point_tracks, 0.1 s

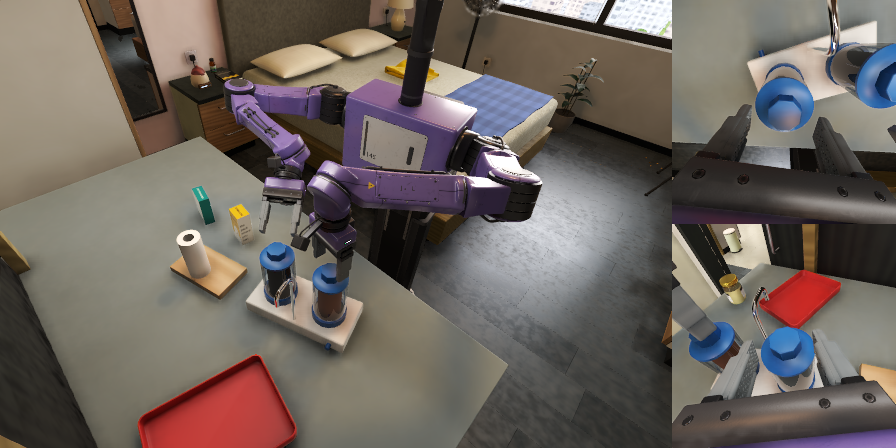R -137 12 827, -12 94 -31, -99 -10 5, 64. L -11 84 760, -4 72 69, -62 -56 55, 72. Base. Camera 834, 4 -72 -69
0: (285.3, 182.1, 0.864)
1: (294.7, 229.8, 0.825)
2: (259.9, 226.1, 0.830)
10: (331.5, 221.8, 0.677)
11: (317.4, 248.9, 0.785)
12: (343.1, 275.3, 0.734)
base: (0.000, 0.000, 0.000)

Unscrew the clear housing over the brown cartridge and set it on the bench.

0: (284.9, 184.5, 0.863)
1: (294.4, 232.5, 0.824)
2: (259.5, 228.7, 0.828)
10: (331.6, 222.9, 0.678)
11: (318.2, 249.3, 0.788)
12: (342.1, 276.6, 0.735)
